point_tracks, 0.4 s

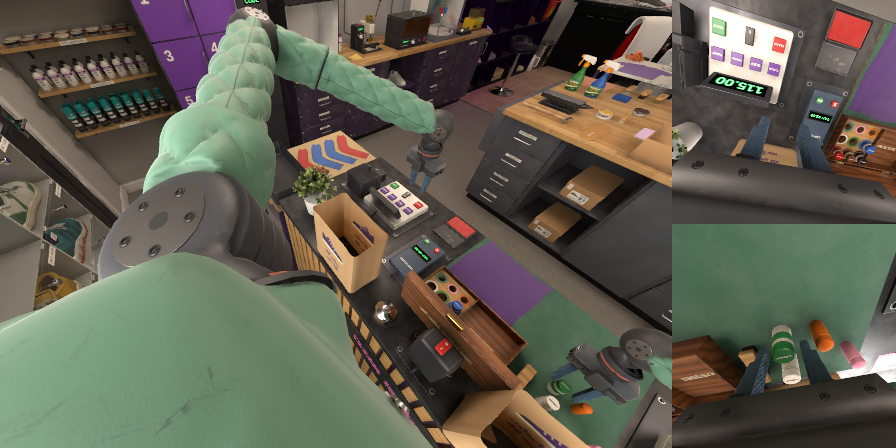R 592 416 631, -28 75 61, 55 64 -54, 44. L 280 -135 838, 0 64 77, 57 63 -53, 40. Base. Head 55 50. Camera 1693, -1 -64 -77
0: (610.2, 366.7, 0.558)
1: (552.7, 372.9, 0.648)
2: (579.0, 397.7, 0.614)
10: (427.0, 153.1, 0.746)
11: (423.8, 188.2, 0.822)
12: (410.6, 178.7, 0.854)
base: (0.000, 0.000, 0.000)
head: (0.959, 0.872)

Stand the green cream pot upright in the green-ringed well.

0: (609.8, 366.3, 0.559)
1: (553.9, 374.0, 0.647)
2: (577.2, 396.0, 0.616)
10: (427.0, 153.2, 0.746)
11: (423.8, 188.2, 0.822)
12: (410.6, 178.7, 0.854)
